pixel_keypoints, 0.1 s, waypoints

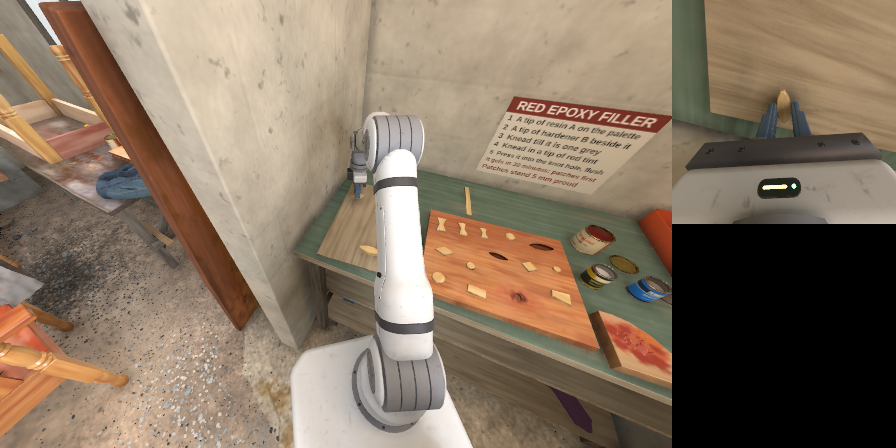R 87 -126 925, 0 69 73, 2 72 -69, 20. Base. Camera 627, 0 -68 -73

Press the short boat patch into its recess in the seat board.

R525410471523446469523452478 B500500500
